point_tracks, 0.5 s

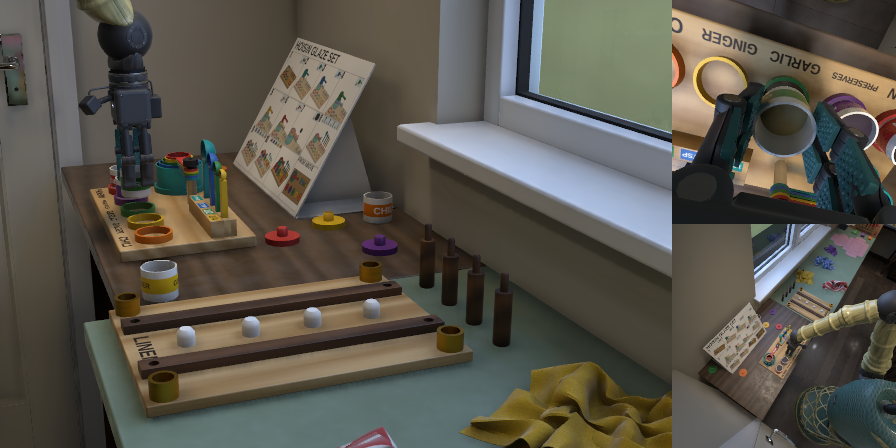R -340 -86 1617, 1 95 30, -35 -28 89, 47. Base. Camera 497, 0 -95 -30
0: (129.1, 101.7, 1.580)
1: (137.6, 176.7, 1.587)
2: (131.1, 167.5, 1.647)
base: (0.000, 0.000, 0.000)

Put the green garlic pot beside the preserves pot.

0: (130.0, 109.5, 1.585)
1: (138.2, 183.9, 1.593)
2: (132.1, 175.2, 1.648)
